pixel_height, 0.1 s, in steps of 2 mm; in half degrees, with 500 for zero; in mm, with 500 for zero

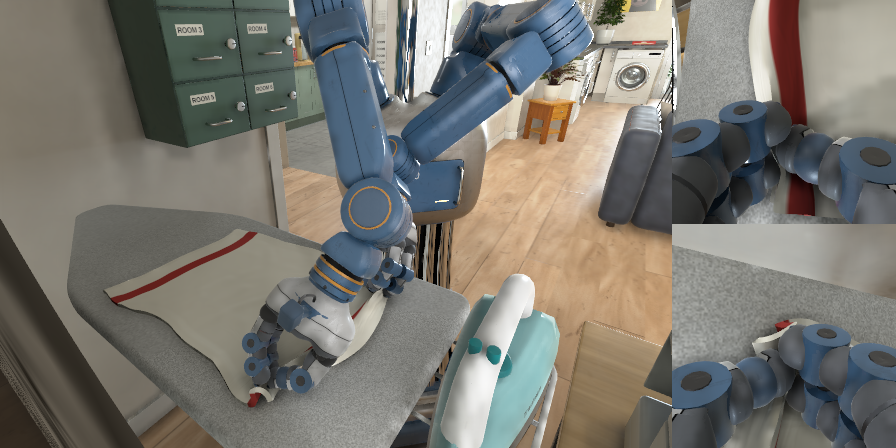R -84 345 298, -57 74 -34, -76 -34 55, 0, tips 0 -6 111, 16 7 113, -16 11 115. L 53 346 464, -20 65 -73, -75 37 54, 0, tips 0 8 111, 15 -6 113, -16 -11 115. Camera 1254, -2 46 89, 100 4 0

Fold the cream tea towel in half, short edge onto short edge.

R265357462499500500500t500504498i500498499m500492496 L371272462500500501500t500496497i500501500m500507496
